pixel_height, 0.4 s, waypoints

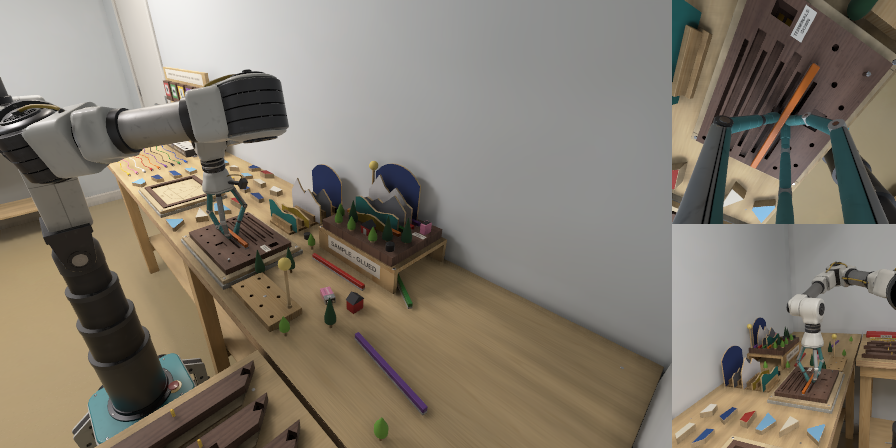R -321 506 869, 3 100 3, -76 5 -65, 5, tips 0 -13 199, 4 5 197, -4 5 197. Base. Camera 554, -1 48 88, 100 2 0

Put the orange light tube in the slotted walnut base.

R230233048500500500503t500498501i501501500m498501500 B500500500
